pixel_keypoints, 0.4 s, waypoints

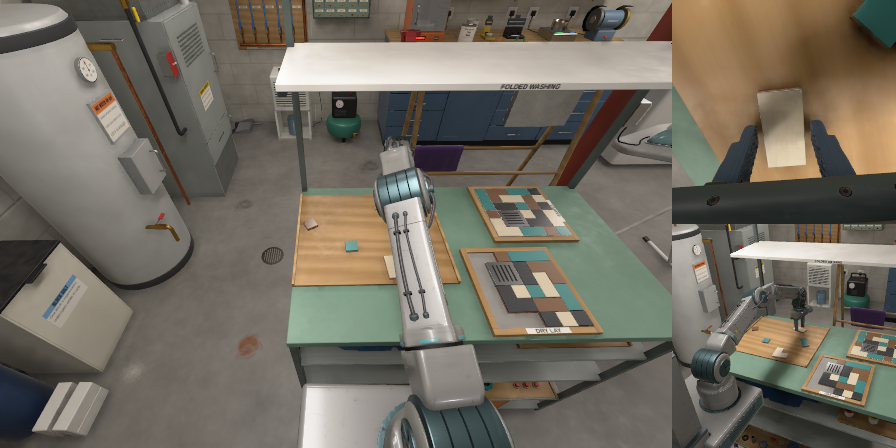R 182 -71 1019, 0 69 72, -23 70 -68, 48. Base. Camera 717, 0 -69 -72

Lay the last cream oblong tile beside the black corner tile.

R555429503 B500500500
